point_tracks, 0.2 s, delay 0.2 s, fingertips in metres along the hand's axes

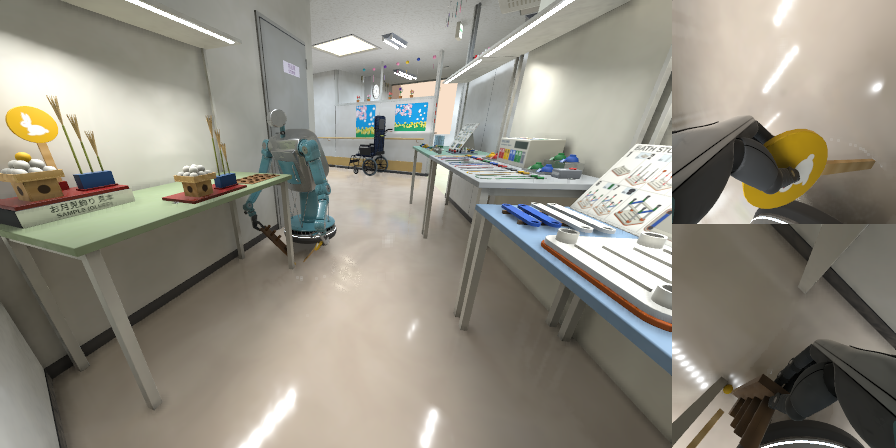R -606 40 2014, 85 50 -17, -37 78 50, 7, tips 14 33 124, 21 54 125, 3 56 125. L -119 145 1834, -43 33 84, -77 -61 -15, 3, tips 16 -35 124, 19 -54 126, 4 -52 124. Base. Camera 1036, -1 -93 -37
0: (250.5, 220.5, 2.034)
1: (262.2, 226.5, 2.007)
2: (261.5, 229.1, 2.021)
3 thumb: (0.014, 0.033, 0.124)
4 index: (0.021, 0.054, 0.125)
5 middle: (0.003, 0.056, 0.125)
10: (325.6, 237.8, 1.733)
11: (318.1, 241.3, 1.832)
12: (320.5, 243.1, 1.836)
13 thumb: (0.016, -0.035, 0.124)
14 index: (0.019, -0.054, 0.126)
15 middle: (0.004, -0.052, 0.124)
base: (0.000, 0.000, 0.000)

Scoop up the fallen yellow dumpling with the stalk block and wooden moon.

0: (251.0, 222.5, 2.032)
1: (262.7, 228.9, 2.006)
2: (262.2, 230.8, 2.017)
3 thumb: (0.020, 0.066, 0.109)
4 index: (0.019, 0.035, 0.116)
5 middle: (0.004, 0.048, 0.122)
10: (324.1, 239.8, 1.739)
11: (316.6, 243.3, 1.837)
12: (318.7, 244.9, 1.841)
13 thumb: (0.020, -0.058, 0.115)
14 index: (0.019, -0.035, 0.118)
15 middle: (0.004, -0.046, 0.121)
